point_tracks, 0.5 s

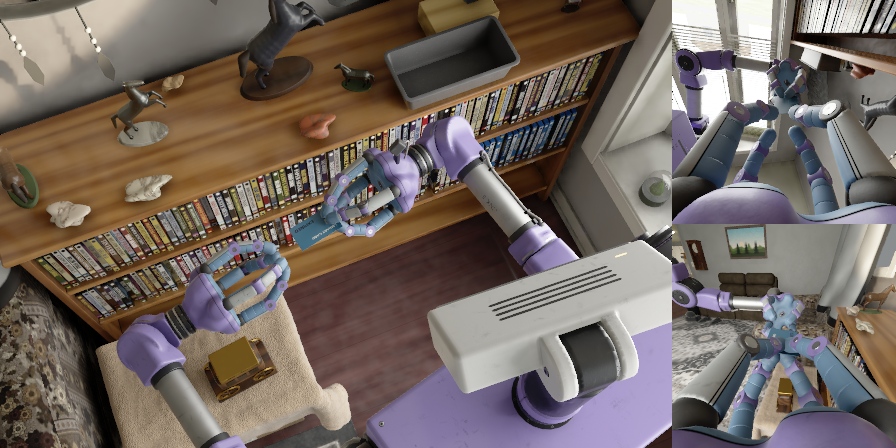R -8 -15 1444, -83 53 -20, -38 -25 89, 0, tips 0 -8 177, 8 3 178, -7 6 176, -16 -4 171. L -112 69 1435, 83 -54 13, -27 -18 95, 34, tips 0 23 179, 24 0 179, 0 -31 179, -24 0 179. Camera 2257, -4 -40 -92
0: (384.2, 180.7, 1.468)
1: (332.8, 216.1, 1.435)
2: (328.7, 213.5, 1.453)
3: (0.000, -0.008, 0.177)
4: (0.008, 0.003, 0.178)
5: (-0.007, 0.006, 0.176)
6: (-0.016, -0.004, 0.171)
10: (216.6, 297.4, 1.419)
11: (270.1, 257.6, 1.461)
12: (276.0, 264.5, 1.409)
13: (0.000, 0.023, 0.179)
14: (0.024, 0.000, 0.179)
15: (0.000, -0.031, 0.179)
16: (-0.024, 0.000, 0.179)

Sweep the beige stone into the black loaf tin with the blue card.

3: (0.000, 0.011, 0.164)
4: (-0.023, 0.000, 0.154)
5: (0.003, -0.020, 0.156)
6: (-0.005, 0.000, 0.163)
10: (221.5, 294.6, 1.419)
11: (275.7, 254.5, 1.451)
12: (280.0, 261.6, 1.404)
13: (0.000, 0.024, 0.179)
14: (0.024, 0.001, 0.179)
15: (0.000, -0.024, 0.179)
